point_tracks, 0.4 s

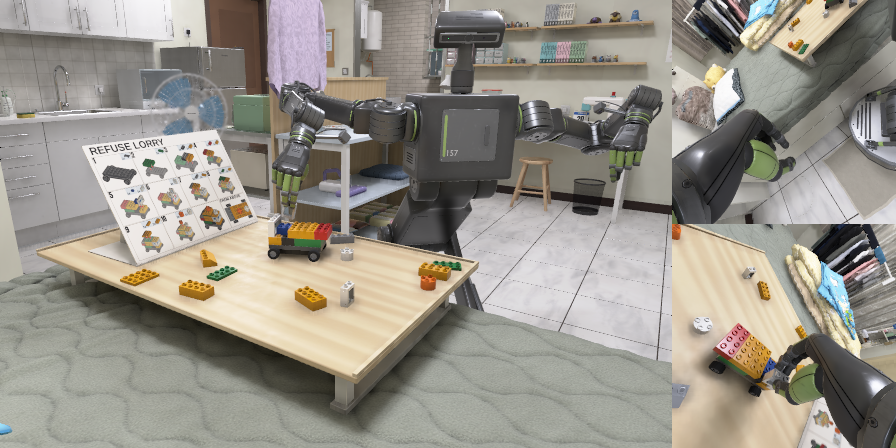R -110 -55 1182, -20 93 31, -17 28 -95, 11, tips 15 34 124, 23 59 125, 6 60 125, -10 43 56, -22 42 51. L 743 -127 1285, 0 95 30, 66 -22 71, 6, tips 15 -32 125, 16 -62 125, 6 -43 75, -10 -40 66, -22 -39 60. Base. Camera 529, 0 -96 -29
0: (298.7, 152.4, 1.145)
1: (291.7, 198.9, 1.197)
2: (288.5, 201.8, 1.168)
3: (0.015, 0.034, 0.124)
4: (0.023, 0.059, 0.125)
5: (0.006, 0.060, 0.125)
6: (-0.010, 0.043, 0.056)
7: (-0.022, 0.042, 0.051)
10: (622.5, 129.6, 1.249)
11: (615.7, 174.6, 1.294)
12: (613.3, 176.1, 1.275)
13: (0.015, -0.032, 0.125)
14: (0.016, -0.062, 0.125)
15: (0.006, -0.043, 0.075)
16: (-0.010, -0.040, 0.066)
17: (-0.022, -0.039, 0.060)
base: (0.000, 0.000, 0.000)

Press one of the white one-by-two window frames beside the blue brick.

0: (297.8, 155.8, 1.148)
1: (290.3, 202.5, 1.194)
2: (288.2, 204.4, 1.175)
3: (0.015, 0.040, 0.122)
4: (0.023, 0.057, 0.124)
5: (0.006, 0.056, 0.124)
6: (-0.010, 0.043, 0.057)
7: (-0.021, 0.042, 0.052)
10: (622.5, 129.6, 1.249)
11: (615.6, 174.6, 1.294)
12: (613.1, 176.0, 1.276)
13: (0.014, -0.032, 0.125)
14: (0.015, -0.063, 0.125)
17: (-0.021, -0.039, 0.060)
